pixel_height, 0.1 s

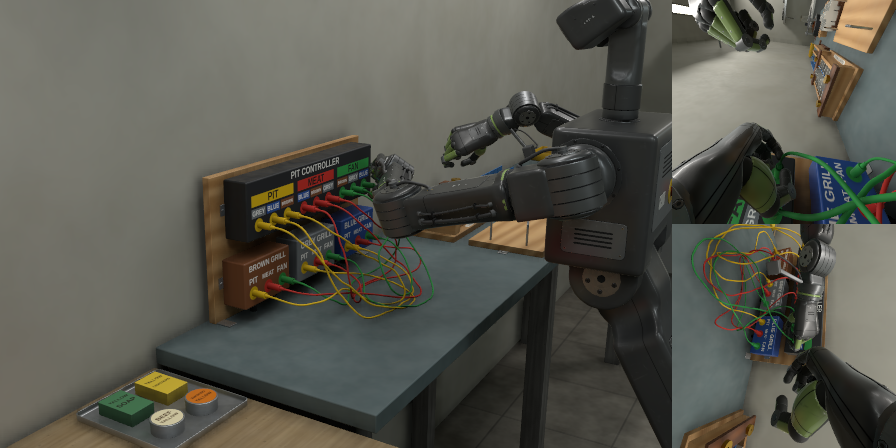R 294 404 1906, -26 72 65, -93 0 -38, 9, tips 17 30 107, 18 64 108, 6 43 74, -10 40 66, -21 39 59. L 94 458 1881, -49 61 62, -48 40 -78, 4, tips 17 -33 106, 18 -62 108, 7 -43 70, -9 -40 63, -22 -40 56. Base. Camera 653, 0 28 96, 100 0 0

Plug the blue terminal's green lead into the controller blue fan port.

R455164251500500500501t500500500i500500500m500500500r500500499l500500500 L380184213497495501506t499505500i500498500m499500505r500500501l500500501 B500500500
